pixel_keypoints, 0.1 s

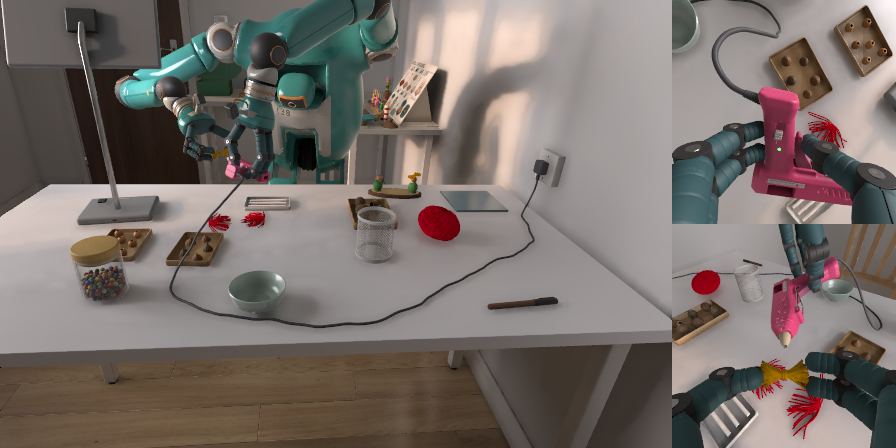R -276 -167 986, 62 74 -26, -66 31 -68, 33, tips 0 -25 129, 12 25 130, -12 25 130. L -194 -118 865, -27 91 31, -82 -39 42, 29, tips 0 23 145, 12 -23 146, -12 -23 146. Base. Camera 452, 3 -90 -43

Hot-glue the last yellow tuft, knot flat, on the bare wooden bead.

R361335496394385498382389507t500504498i500497499m500497499 L420331500402411496413419504t500486496i500511497m500513496 B500500500
